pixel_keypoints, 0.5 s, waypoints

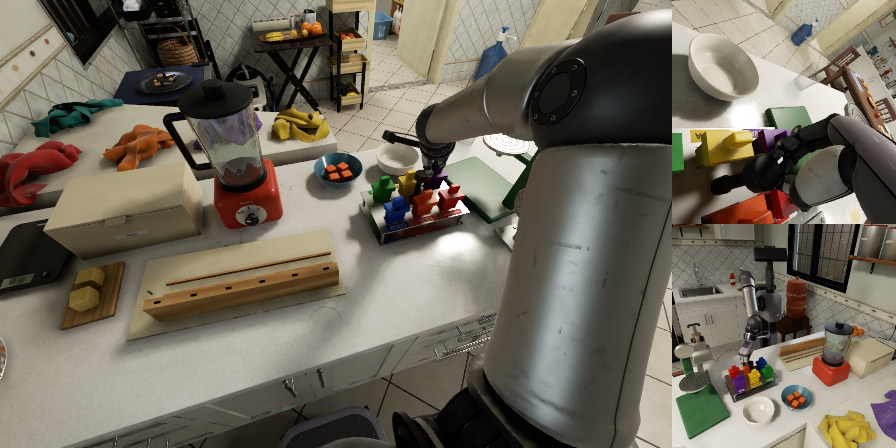R 216 -120 637, 0 63 77, 58 -63 51, 0, tips 4 39 99, 20 51 104, 5 48 103, -9 36 47. Base. Head -16 50. Camera 562, 0 -64 -77

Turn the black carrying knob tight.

R600353500582424504589420496t509502501i499495499m500495499r500499501 B500500500
